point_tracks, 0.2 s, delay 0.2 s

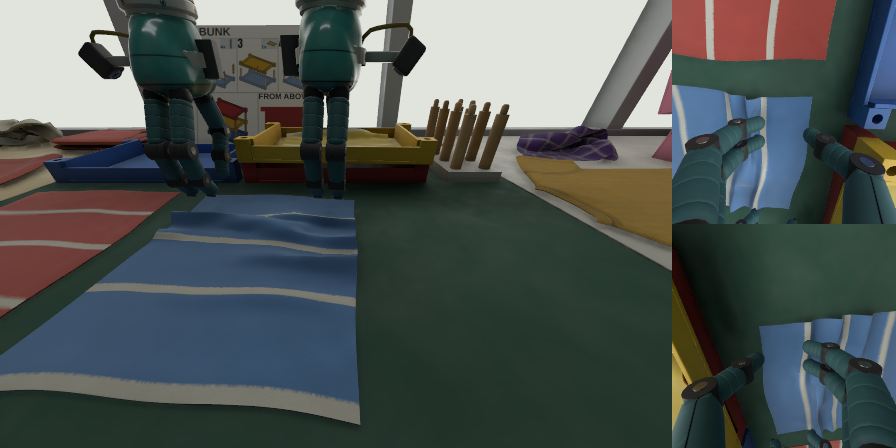R -5 -58 272, 0 85 53, -13 52 -84, 42, tips 0 -30 145, 12 28 147, -12 28 147. L -158 -62 283, 0 85 53, 1 -53 85, 42, tips 0 30 145, 12 -29 146, -12 -29 146. Base. Head 0 32. Camera 143, 0 -85 -53
0: (330.1, 51.3, 0.209)
1: (334.0, 167.2, 0.298)
2: (326.8, 184.8, 0.246)
3: (0.000, -0.030, 0.145)
4: (0.012, 0.028, 0.147)
5: (-0.012, 0.028, 0.147)
10: (173.4, 55.4, 0.219)
11: (220.7, 166.1, 0.309)
12: (197.0, 183.0, 0.256)
13: (0.000, 0.030, 0.145)
14: (0.012, -0.029, 0.146)
15: (-0.012, -0.029, 0.146)
base: (0.000, 0.000, 0.000)
head: (0.001, 0.558)

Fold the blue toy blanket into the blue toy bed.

0: (330.7, 52.8, 0.209)
1: (334.4, 167.8, 0.299)
2: (327.3, 185.9, 0.247)
3: (0.000, -0.031, 0.145)
4: (0.012, 0.029, 0.147)
5: (-0.012, 0.029, 0.147)
10: (174.1, 56.3, 0.220)
11: (221.2, 166.1, 0.311)
12: (197.6, 183.2, 0.258)
14: (0.012, -0.029, 0.147)
15: (-0.012, -0.029, 0.147)
